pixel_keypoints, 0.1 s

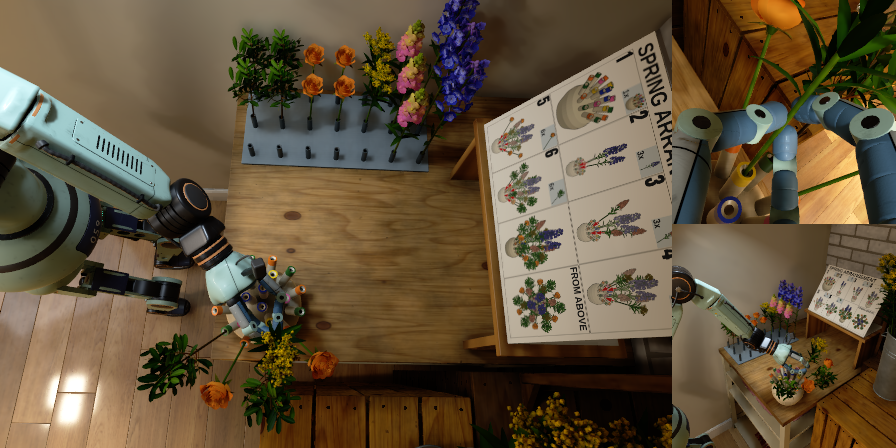R -105 179 717, 56 81 20, -79 59 -18, 8, tips 0 -6 143, 11 8 146, -14 9 147. Base. Camera 955, 4 -32 -95

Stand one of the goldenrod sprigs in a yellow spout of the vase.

R394573508442650506432661509t500508495i497492497m501493498 B500500500
